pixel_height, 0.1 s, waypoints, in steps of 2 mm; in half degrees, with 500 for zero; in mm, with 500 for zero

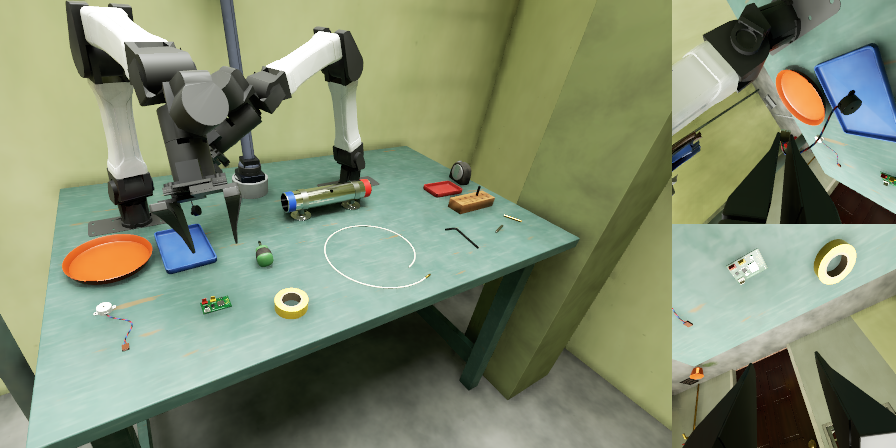R -161 331 462, 29 84 -45, 94 -16 30, 62. L -289 333 696, -72 59 -38, 70 63 -35, 9. Camera 1199, 5 52 85, 100 -9 0

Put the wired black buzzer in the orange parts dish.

R208219455504509494499 L167179432502501500495
